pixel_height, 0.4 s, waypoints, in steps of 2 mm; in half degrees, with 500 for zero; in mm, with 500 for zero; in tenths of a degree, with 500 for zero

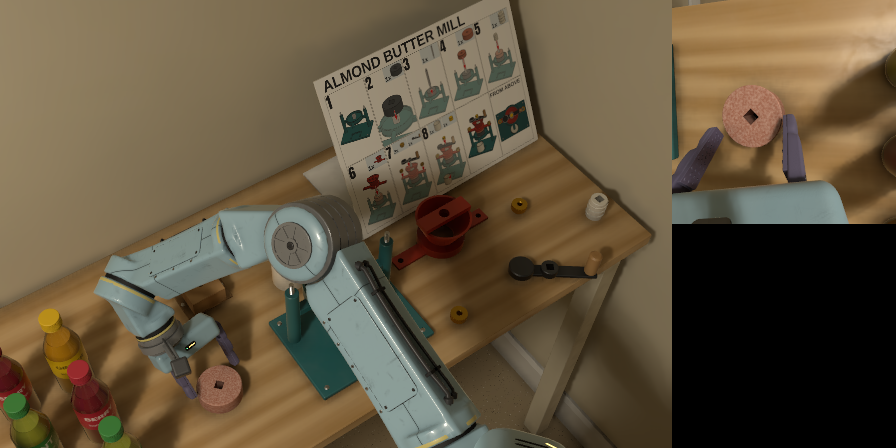R -209 1221 643, 41 82 -41, -72 1 -70, 72. Base. Camera 2062, 1 79 62, 100 -1 0

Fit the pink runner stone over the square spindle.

R198398412500500500500 B500500500
